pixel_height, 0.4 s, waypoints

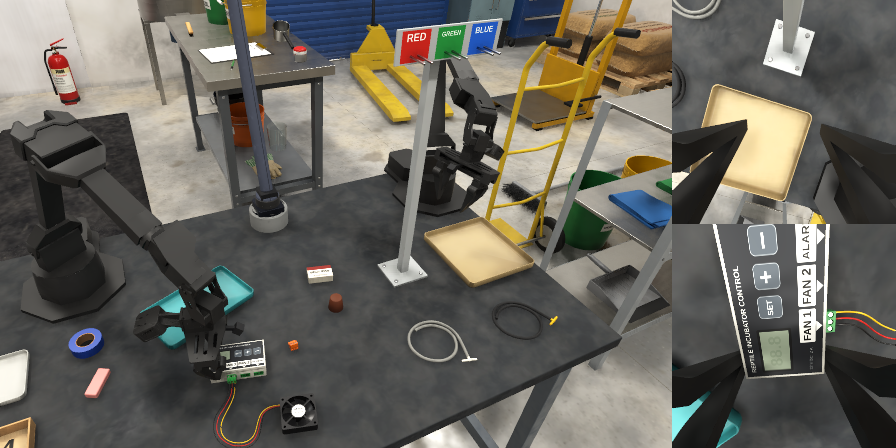R -209 720 528, 0 100 0, 17 0 -99, 60. L 280 595 886, -18 97 -15, -63 0 78, 66. Camera 742, 1 60 80, 100 -2 0

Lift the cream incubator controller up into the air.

R215353046502491502496 L443195158484533487500
